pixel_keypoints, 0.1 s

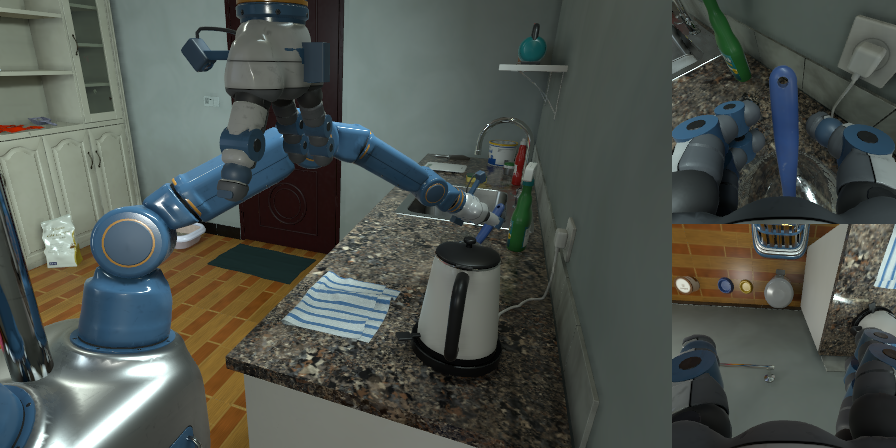R -55 -61 394, -2 93 36, 37 -33 87, 115, tips 0 -72 116, 15 70 117, -15 70 117. L 371 -15 1035, 79 31 53, 43 34 -84, 37, tips 0 31 116, 15 -29 117, -15 -29 118. Camera 551, 2 -93 -36

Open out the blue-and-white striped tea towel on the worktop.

R436190499 L612460489657493478632477501t500516500i500484500m500484500
